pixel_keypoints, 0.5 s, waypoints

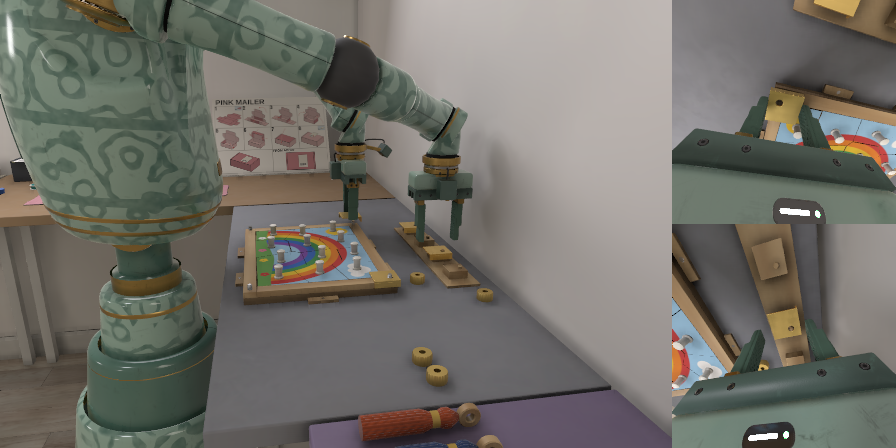R 195 19 966, 0 96 28, 99 -5 15, 58. L 33 -29 1129, 1 96 28, 17 27 -95, 44. Base. Camera 357, -1 -96 -29

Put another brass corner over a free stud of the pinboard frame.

R603426501 L513403499516486503512478495 B501500500
